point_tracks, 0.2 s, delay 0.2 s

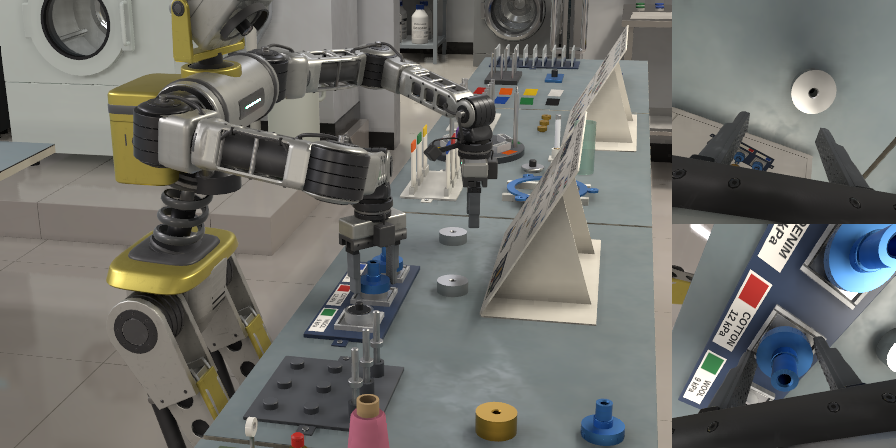R 66 100 1894, 2 95 32, 84 -19 50, 66. L 271 -18 2142, 2 95 33, 7 -33 94, 76. Base. Camera 1567, -2 -95 -32
0: (371.7, 214.7, 1.856)
1: (352.1, 285.3, 1.872)
2: (392.5, 274.8, 1.915)
10: (473.3, 155.1, 2.103)
11: (470.9, 206.1, 2.188)
12: (473.1, 221.6, 2.097)
base: (0.000, 0.000, 0.000)

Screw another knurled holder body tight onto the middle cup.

0: (371.5, 215.0, 1.856)
1: (370.2, 289.5, 1.854)
2: (374.4, 271.4, 1.934)
10: (473.3, 154.9, 2.103)
11: (470.9, 206.0, 2.188)
12: (473.1, 221.4, 2.097)
